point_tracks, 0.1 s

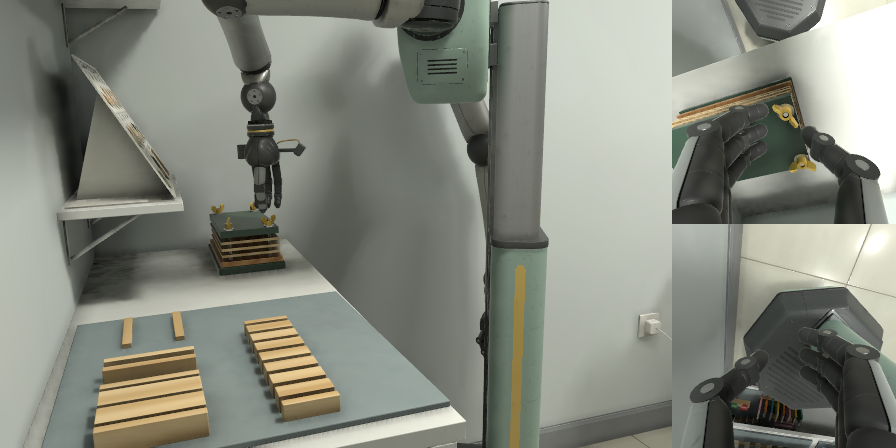R 443 379 1648, 2 98 21, 56 16 -81, 31, tips 0 -25 145, 23 23 146, 0 24 147, -23 23 146. L -159 -48 1325, 4 98 21, -7 21 -97, 35, tips 0 27 145, 23 -25 146, 0 -25 146, -23 -25 147. Base. Camera 1236, -3 -98 -21
0: (495.3, 318.0, 1.622)
1: (486.5, 355.3, 1.668)
2: (500.8, 361.7, 1.627)
3: (0.000, -0.025, 0.145)
4: (0.023, 0.023, 0.146)
5: (0.000, 0.024, 0.147)
6: (-0.023, 0.023, 0.146)
10: (260.8, 148.1, 1.299)
11: (262.0, 203.9, 1.298)
12: (266.5, 199.5, 1.352)
13: (0.000, 0.027, 0.145)
14: (0.023, -0.025, 0.146)
15: (0.000, -0.025, 0.146)
16: (-0.023, -0.025, 0.147)
base: (0.000, 0.000, 0.000)

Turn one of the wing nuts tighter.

0: (495.2, 318.0, 1.623)
1: (486.6, 355.4, 1.668)
2: (500.7, 361.7, 1.628)
3: (0.000, -0.026, 0.145)
4: (0.023, 0.023, 0.147)
5: (0.000, 0.023, 0.146)
6: (-0.023, 0.024, 0.146)
10: (262.3, 150.6, 1.296)
11: (264.6, 206.6, 1.294)
12: (266.8, 202.1, 1.348)
14: (0.023, -0.025, 0.147)
15: (0.000, -0.025, 0.147)
16: (-0.023, -0.024, 0.147)
